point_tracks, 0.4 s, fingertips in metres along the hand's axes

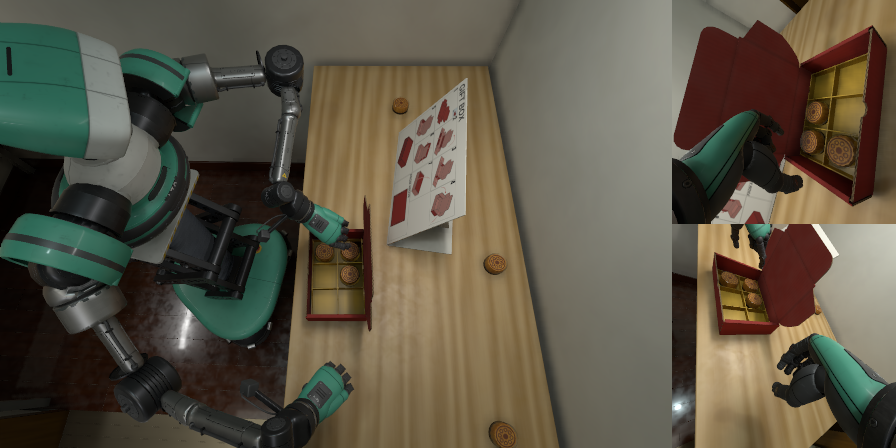R -26 347 754, 4 40 91, 67 -69 28, 20, tips 15 29 124, 21 64 125, 4 64 125, -13 65 122, -27 67 109. L 0 30 920, 32 11 94, -73 -60 32, 48, tips 15 -4 124, 15 -90 126, 6 -43 74, -10 -40 65, -22 -39 60. Base. Camera 1758, -3 -40 -92
0: (318.9, 382.1, 0.644)
1: (317.1, 388.3, 0.749)
2: (329.3, 373.6, 0.760)
3 thumb: (0.015, 0.029, 0.124)
4 index: (0.021, 0.064, 0.125)
5 middle: (0.004, 0.064, 0.125)
6 ring: (-0.013, 0.065, 0.122)
7 little: (-0.027, 0.067, 0.109)
10: (318.5, 230.5, 0.807)
11: (325.8, 226.7, 0.931)
12: (344.3, 242.1, 0.909)
13 thumb: (0.015, -0.004, 0.124)
14 index: (0.015, -0.090, 0.126)
15 middle: (0.006, -0.043, 0.074)
16 ring: (-0.010, -0.040, 0.065)
17 little: (-0.022, -0.039, 0.060)
base: (0.000, 0.000, 0.000)

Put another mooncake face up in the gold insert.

0: (318.7, 382.2, 0.644)
1: (316.9, 388.4, 0.748)
2: (329.2, 373.6, 0.759)
3 thumb: (0.015, 0.029, 0.125)
10: (323.1, 191.2, 0.848)
11: (326.8, 193.7, 0.972)
12: (345.9, 206.4, 0.953)
13 thumb: (0.015, -0.003, 0.124)
16 ring: (-0.010, -0.040, 0.066)
